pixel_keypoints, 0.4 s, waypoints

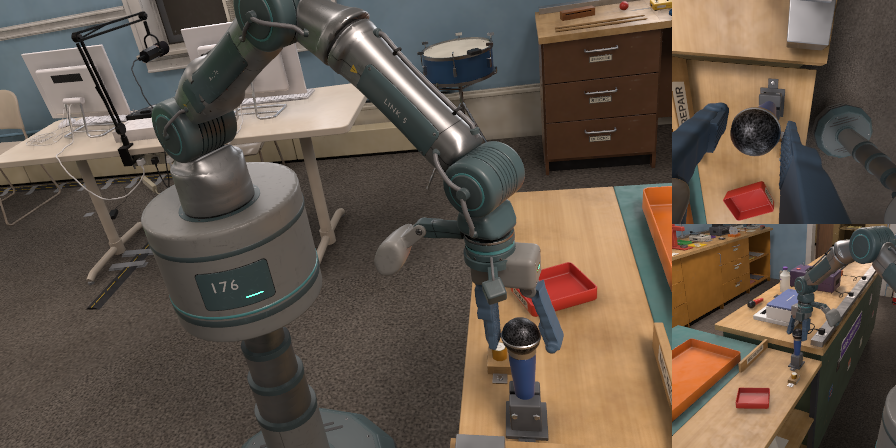R 230 159 876, 20 86 47, -88 -6 47, 66. Camera 751, -19 -86 -47

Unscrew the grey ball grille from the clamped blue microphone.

R668548515686679495660627533
